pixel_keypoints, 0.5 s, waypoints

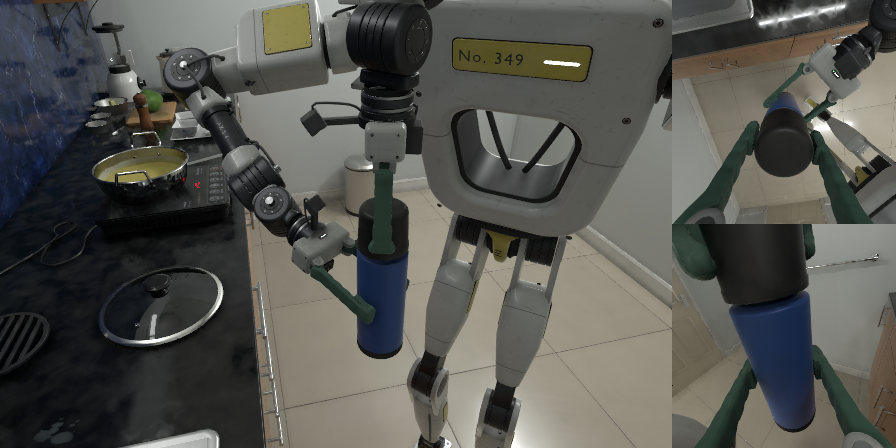R 73 115 698, 71 55 -44, -69 40 -61, 71. L 67 3 631, 3 85 53, 13 -52 84, 72. Camera 640, -3 -85 -52

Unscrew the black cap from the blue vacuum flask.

R492541498561588494529626501 L548381498526484480568517517
